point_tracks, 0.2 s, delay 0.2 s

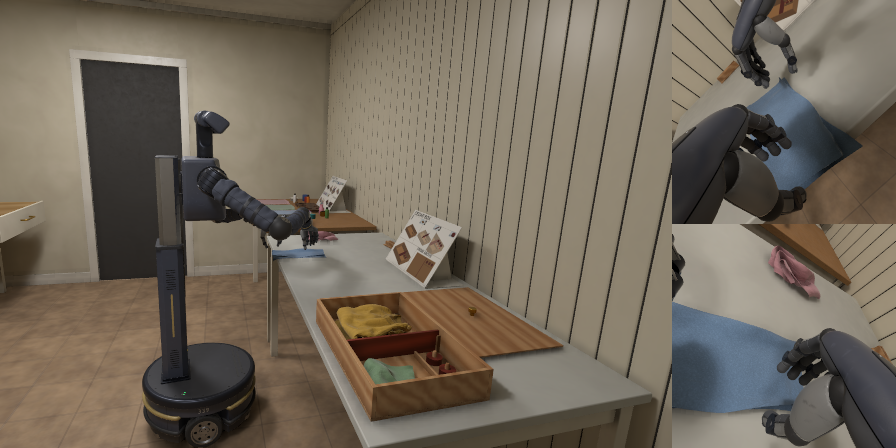R -151 109 2054, 0 95 31, 22 -30 93, 45, tips 15 17 124, 21 77 126, 4 77 125, -12 77 122, -28 79 110. L -333 109 2079, 16 97 19, -99 16 -1, 45, tips 15 -17 124, 21 -77 126, 4 -77 125, -13 -78 122, -28 -80 109. Base. Camera 605, 4 -98 -21
0: (305.2, 221.9, 2.018)
1: (304.0, 246.3, 2.024)
2: (307.6, 241.9, 2.084)
3: (0.015, 0.017, 0.124)
4: (0.021, 0.077, 0.126)
5: (0.004, 0.077, 0.125)
6: (-0.012, 0.077, 0.122)
7: (-0.028, 0.079, 0.110)
10: (266.9, 221.6, 2.057)
11: (265.2, 244.8, 2.079)
12: (277.4, 242.8, 2.080)
13: (0.015, -0.017, 0.124)
14: (0.021, -0.077, 0.126)
15: (0.004, -0.077, 0.125)
16: (-0.013, -0.078, 0.122)
17: (-0.028, -0.080, 0.109)
base: (0.000, 0.000, 0.000)

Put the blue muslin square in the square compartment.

0: (292.6, 225.3, 1.969)
1: (292.8, 249.5, 1.995)
2: (298.8, 243.3, 2.047)
4: (0.021, 0.077, 0.125)
5: (0.004, 0.076, 0.125)
10: (261.6, 222.6, 2.090)
11: (264.4, 245.5, 2.112)
12: (275.5, 241.6, 2.104)
